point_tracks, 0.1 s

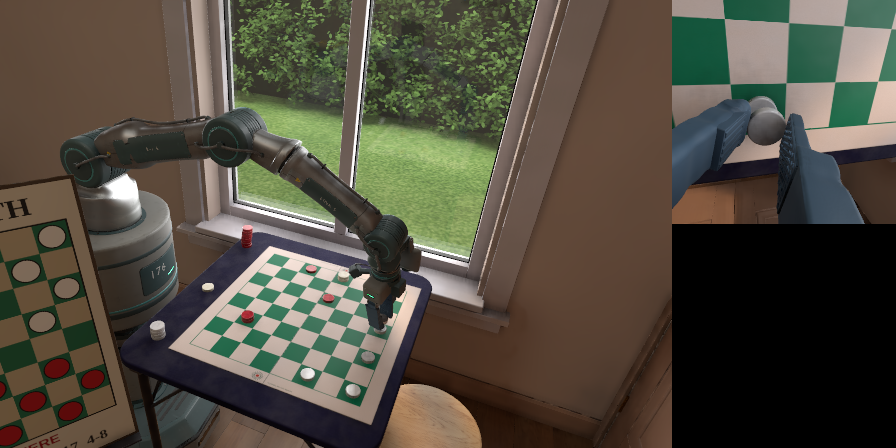R 119 216 1098, 7 75 65, 59 -56 58, 28. Base. Camera 1484, 7 -86 -50
0: (384.3, 279.0, 1.020)
1: (378.8, 319.2, 1.084)
2: (389.4, 305.7, 1.112)
base: (0.000, 0.000, 0.000)

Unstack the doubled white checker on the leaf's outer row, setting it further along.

0: (384.5, 279.2, 1.020)
1: (379.9, 318.0, 1.087)
2: (388.4, 307.1, 1.110)
